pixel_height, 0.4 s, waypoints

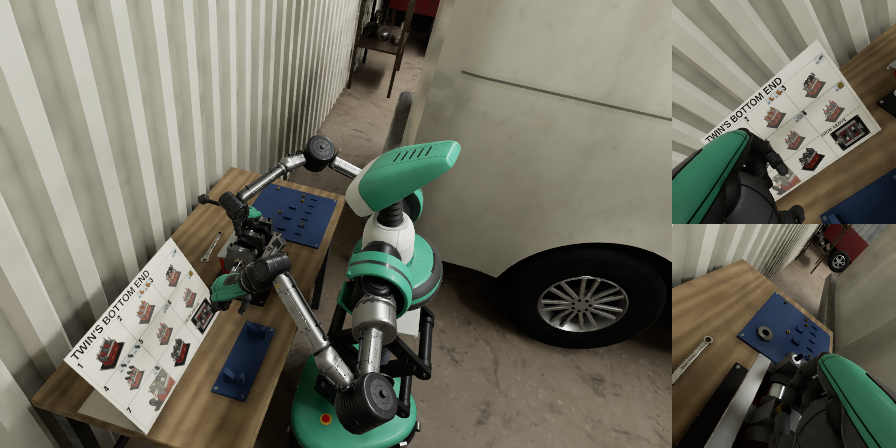R -180 936 1042, 0 100 1, 25 -1 97, 2, tips 18 34 106, 18 58 108, 7 45 63, -10 43 56, -22 41 51. L -141 831 645, 0 100 -1, 97 -1 -24, 22, tips 15 -21 124, 15 -73 125, 6 -43 74, -10 -40 66, -21 -39 60. Base. Camera 1112, 9 63 77, 99 -14 0

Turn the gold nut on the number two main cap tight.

R242230176500505500498t502515492i503485490m500500500r500499500l501499501 L230306282500500500500t500500500i500500500m500500499r500500500l500500500 B500500500
